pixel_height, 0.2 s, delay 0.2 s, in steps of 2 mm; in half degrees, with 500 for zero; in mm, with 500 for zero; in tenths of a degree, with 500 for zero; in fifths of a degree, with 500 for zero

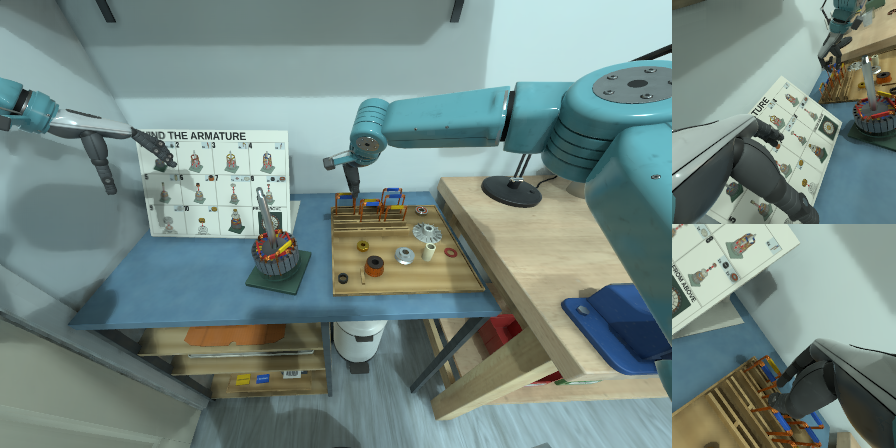R 46 332 502, 10 99 1, -22 1 98, 4, tips 15 33 124, 15 61 126, 6 44 74. L -402 234 414, 15 99 -2, -57 7 -82, 96, tips 15 12 123, 21 -106 124, 4 -106 125. Base. Head -12 42. Camera 1301, 0 67 74, 100 0 0

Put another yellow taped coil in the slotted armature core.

R365184478501525473500t500500500i500500500m500500499 L141173533500500500500 B500500500
